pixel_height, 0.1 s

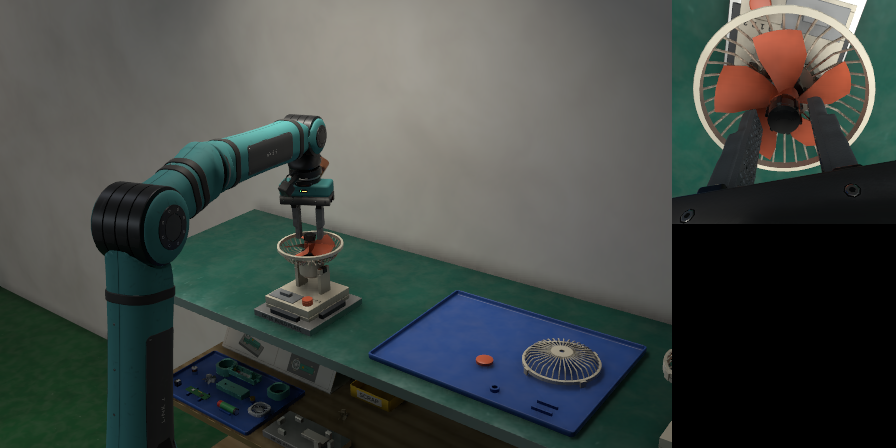R -93 679 1620, 0 100 0, -97 0 23, 37. Camera 863, -2 38 93, 100 5 0

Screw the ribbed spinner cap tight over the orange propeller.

R309232184500430500500
